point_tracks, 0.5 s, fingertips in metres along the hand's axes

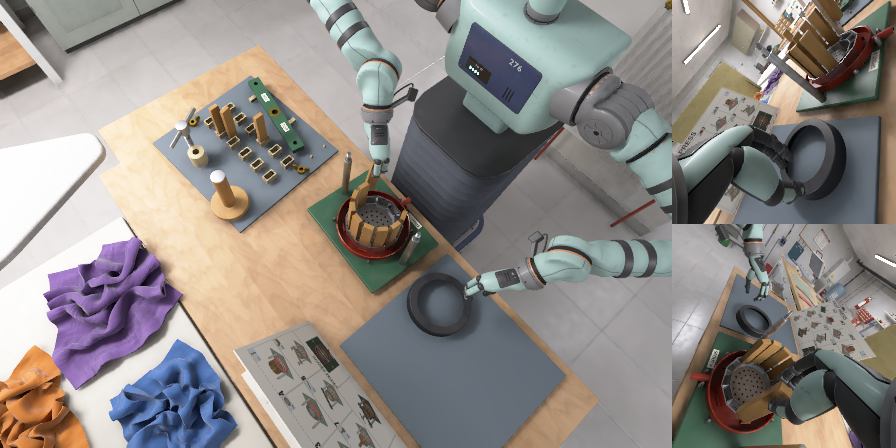R 92 -129 898, -4 39 92, 3 92 -38, 7, tips 12 29 104, 20 49 105, 5 50 104. L 314 153 884, -13 53 84, 98 -6 19, 26, tips 12 -20 105, 20 -59 105, 5 -58 105. Base. Camera 952, 4 -40 -92
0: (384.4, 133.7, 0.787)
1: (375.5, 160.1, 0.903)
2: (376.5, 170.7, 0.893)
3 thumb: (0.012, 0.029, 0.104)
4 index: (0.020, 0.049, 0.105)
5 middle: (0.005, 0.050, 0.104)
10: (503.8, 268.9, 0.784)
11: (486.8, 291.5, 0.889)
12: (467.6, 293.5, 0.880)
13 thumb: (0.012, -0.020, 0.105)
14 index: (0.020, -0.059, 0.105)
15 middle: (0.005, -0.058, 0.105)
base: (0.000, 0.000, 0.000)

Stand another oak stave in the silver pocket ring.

0: (383.4, 141.6, 0.804)
1: (375.1, 168.3, 0.918)
2: (376.2, 175.9, 0.911)
3 thumb: (0.012, 0.040, 0.100)
4 index: (0.019, 0.044, 0.103)
5 middle: (0.005, 0.046, 0.103)
10: (503.9, 268.8, 0.784)
11: (486.9, 291.4, 0.889)
12: (467.7, 293.4, 0.880)
13 thumb: (0.013, -0.020, 0.105)
